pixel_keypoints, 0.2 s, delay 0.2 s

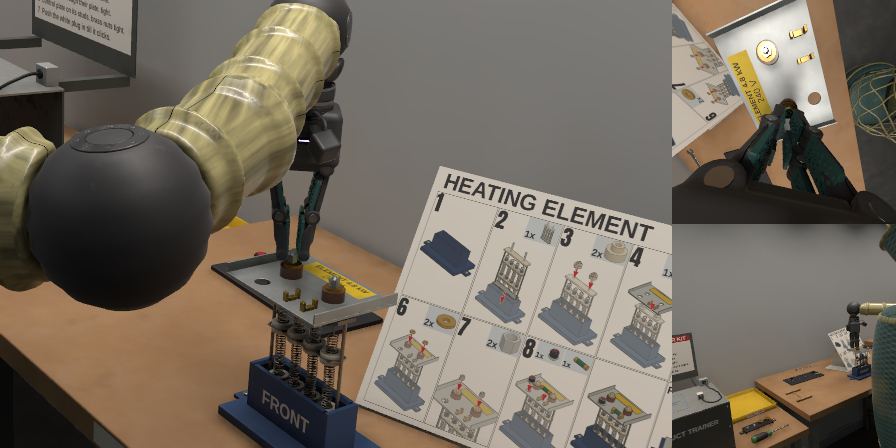R -46 14 1212, -9 93 35, -99 -6 -9, 9. Camera 646, 9 -94 -34

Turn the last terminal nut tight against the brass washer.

R466361500477521500437517499
